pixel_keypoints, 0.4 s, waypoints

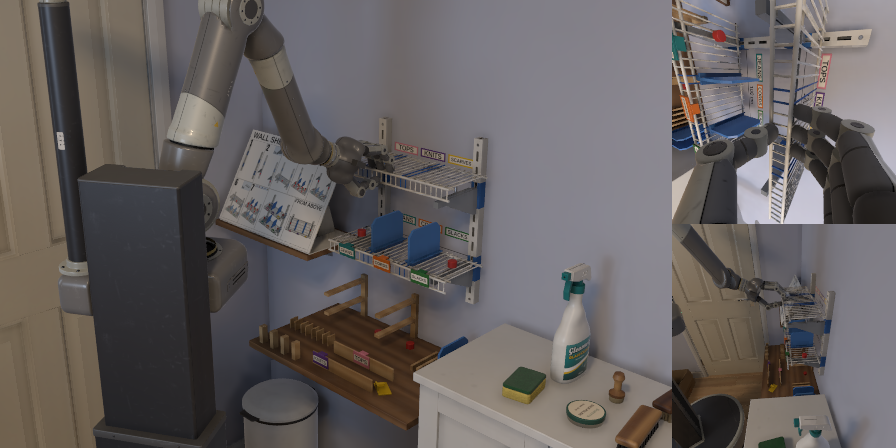R 101 -128 2096, 65 19 74, 30 -95 -2, 15, tips 0 -20 173, 30 20 176, 0 19 177, -30 19 176. Base. Camera 1131, 0 -94 -34

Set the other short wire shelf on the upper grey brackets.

R509409502539431502541420502t500530483i500482493m500483493r500481492 B500500500
